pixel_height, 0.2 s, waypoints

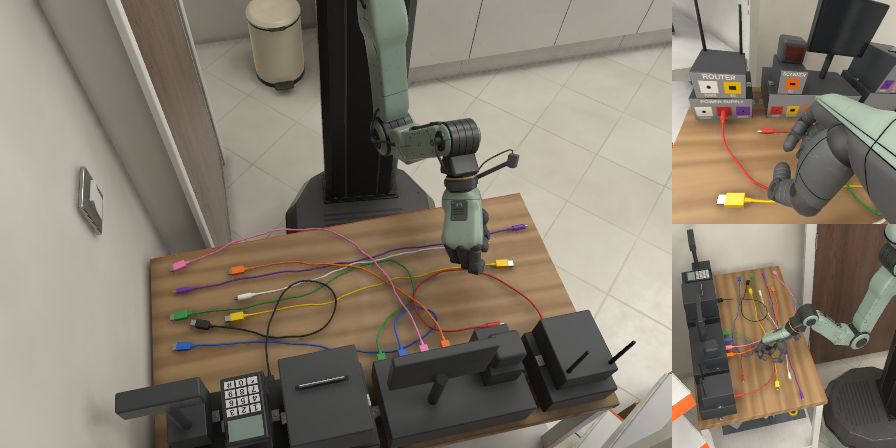R 289 1024 580, 38 91 -14, -32 -1 -95, 9, tips 22 37 129, 24 76 131, 8 53 90, -13 49 80. Base. Camera 1108, -1 84 55, 100 2 0

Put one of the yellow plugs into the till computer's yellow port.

R487255070501482500501t500500500i500500500m500500499r500500500 B500500500
